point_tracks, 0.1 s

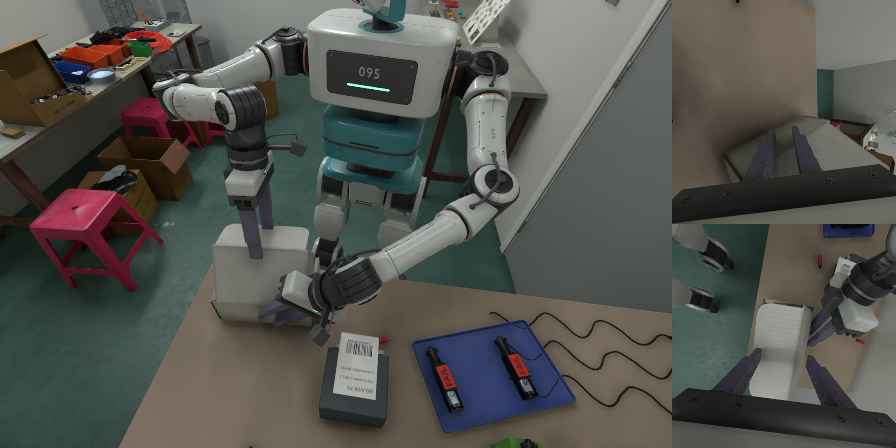R -151 28 637, -2 80 60, -6 60 -80, 82. L -137 195 666, -67 40 63, -73 -50 -46, 30. Base. Camera 690, 1 -68 -73
0: (252.8, 185.3, 0.565)
1: (266.9, 221.5, 0.678)
2: (254.2, 253.5, 0.597)
10: (304.9, 300.6, 0.590)
11: (260.9, 310.3, 0.654)
12: (280.2, 318.6, 0.677)
base: (0.000, 0.000, 0.000)

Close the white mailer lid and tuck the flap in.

0: (254.8, 198.8, 0.581)
1: (267.5, 233.0, 0.690)
2: (257.1, 261.5, 0.621)
10: (304.7, 300.8, 0.591)
11: (260.7, 310.4, 0.654)
12: (280.0, 318.7, 0.677)
